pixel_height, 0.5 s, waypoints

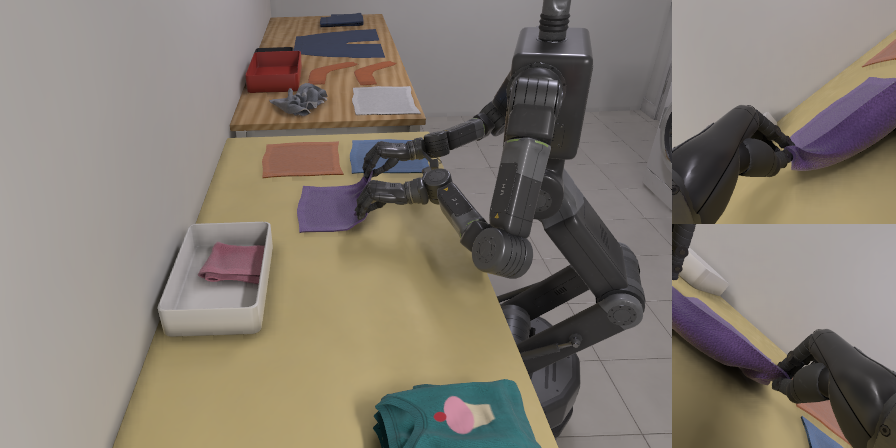R 78 769 1511, -67 74 0, -73 -66 -14, 0, tips 16 39 125, 22 52 126, 6 49 126, -12 47 121, -28 49 110. L 48 769 1289, -59 80 8, 79 60 -11, 0, tips 16 -46 123, 23 -56 127, 4 -40 121, -13 -47 122, -27 -49 109. Base. Camera 823, -1 53 85, 100 3 0

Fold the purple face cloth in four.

R372176041500500500500t505540478i497476489m499488493r500500500l500500500 L366214041500501498500t505467481i496529487m500502499r500500500l499499500 B500500500
